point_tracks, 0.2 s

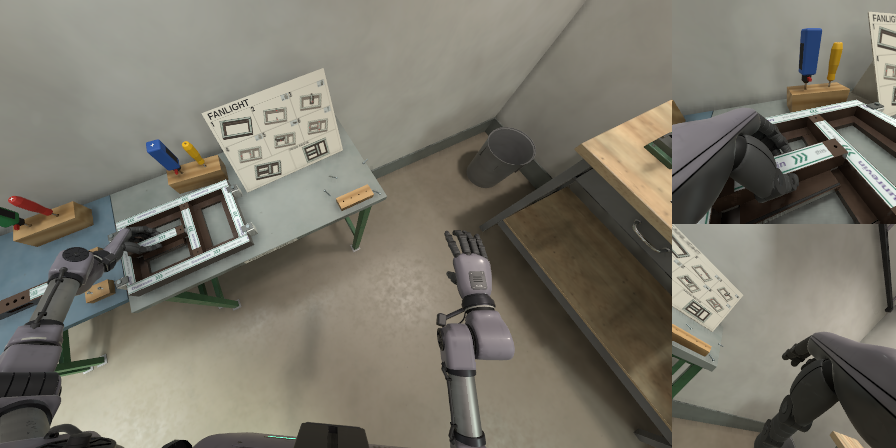R 310 83 663, 10 -28 95, -8 -96 -27, 96, tips 15 -12 123, 26 105 124, 5 106 125, -16 106 122, -40 102 103. L -599 54 819, 51 7 86, 41 86 -31, 25, tips 15 -27 124, 22 -67 125, 5 -66 125, -12 -66 122, -32 -65 109. Base. Camera 845, 0 -36 -93
0: (468.4, 275.3, 0.549)
1: (448.8, 273.3, 0.679)
2: (451.0, 233.5, 0.647)
3: (0.015, -0.012, 0.123)
4: (0.026, 0.105, 0.124)
5: (0.005, 0.106, 0.125)
6: (-0.016, 0.106, 0.122)
7: (-0.040, 0.102, 0.103)
10: (108.2, 238.6, 0.716)
11: (156.3, 245.2, 0.812)
12: (153.9, 233.4, 0.826)
13: (0.015, -0.027, 0.124)
14: (0.022, -0.067, 0.125)
15: (0.005, -0.066, 0.125)
16: (-0.012, -0.066, 0.122)
17: (-0.032, -0.065, 0.109)
base: (0.000, 0.000, 0.000)

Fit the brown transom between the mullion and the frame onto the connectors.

0: (468.4, 275.3, 0.549)
1: (448.8, 273.2, 0.679)
2: (451.0, 233.4, 0.648)
10: (109.3, 239.3, 0.721)
11: (156.6, 243.7, 0.819)
12: (155.0, 236.0, 0.828)
13: (0.017, -0.048, 0.118)
14: (0.021, -0.056, 0.122)
15: (0.005, -0.060, 0.123)
16: (-0.012, -0.063, 0.121)
17: (-0.034, -0.064, 0.109)
